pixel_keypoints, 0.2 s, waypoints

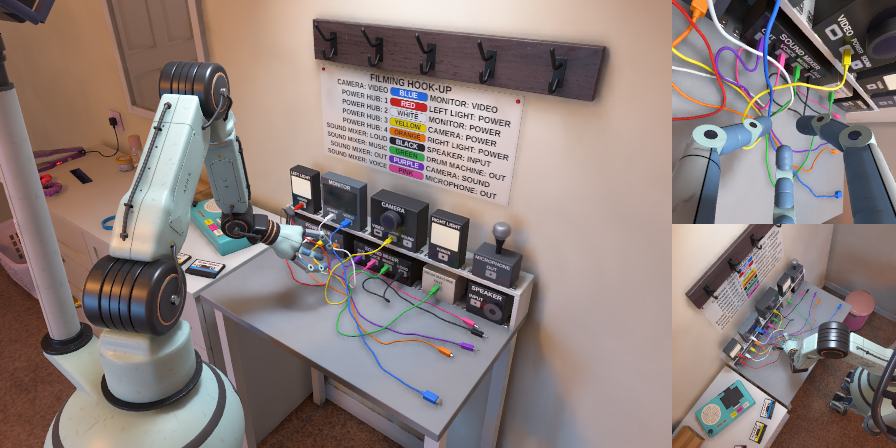R -33 85 1309, 78 40 48, 51 2 -86, 28, tips 0 -22 147, 19 11 146, -19 11 147. Base. Camera 863, -4 -86 -51

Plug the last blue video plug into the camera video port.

R456537481494566473500569475t500500500i500499500m500500500 B500500500
